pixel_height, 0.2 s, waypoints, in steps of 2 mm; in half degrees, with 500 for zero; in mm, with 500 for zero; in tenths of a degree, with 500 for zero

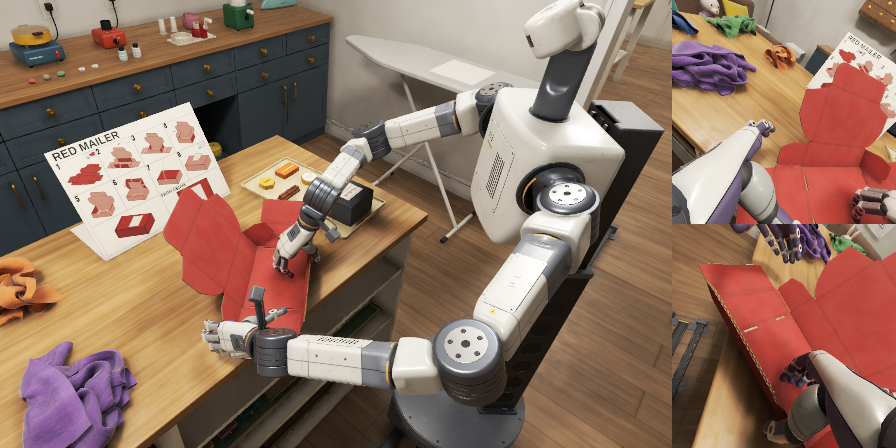R -44 838 841, 22 96 16, -90 26 -36, 59, tips 15 8 125, 21 79 125, 4 84 124, -13 86 122, -28 88 109. L -150 786 634, 10 51 85, 96 -27 5, 96, tips 15 36 107, 21 -130 107, 4 -130 108, -13 -131 104, -31 -124 85. Base. Camera 1683, 3 63 77, 100 -5 0

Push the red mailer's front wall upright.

R301268419506501487508t500500499i501515500m500501501r500500500l500500500 L246316448499500500500t500500500i501501500m500501501r500500500l500499499 B500500500
